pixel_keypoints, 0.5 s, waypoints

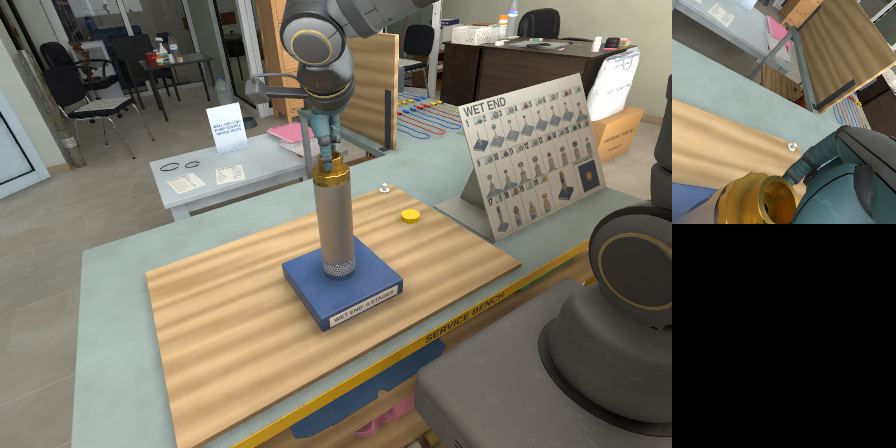R -9 -99 542, 7 84 54, 8 -54 83, 18, tips 13 19 104, 12 62 105, 6 37 53. Base. Camera 1273, -7 -83 -56

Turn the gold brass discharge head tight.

R484276496485403523499397477t502517496i503479494m500501499 B500500500
